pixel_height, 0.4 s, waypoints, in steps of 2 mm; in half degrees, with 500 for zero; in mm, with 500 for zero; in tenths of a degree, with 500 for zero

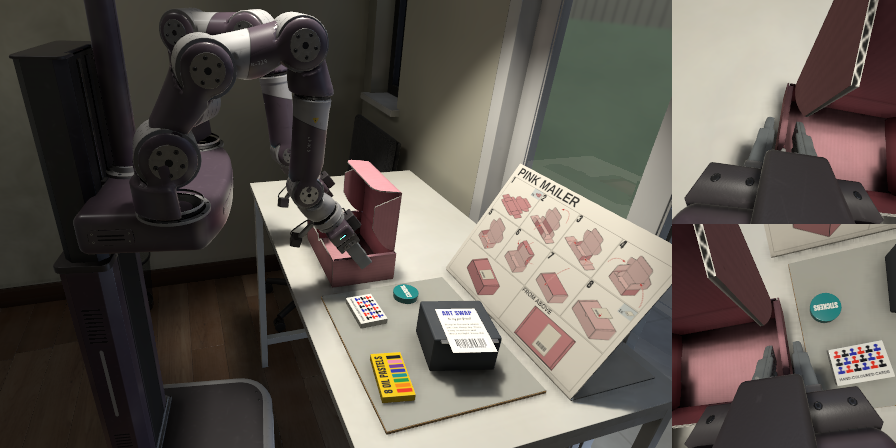R 78 543 890, 56 81 18, 30 1 -95, 26. L 24 541 1109, 58 79 18, 30 0 -96, 28. Base. Camera 1433, 2 46 89, 100 -4 0

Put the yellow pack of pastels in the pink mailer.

R354247465514513495509 L329199463500507507497 B500500500
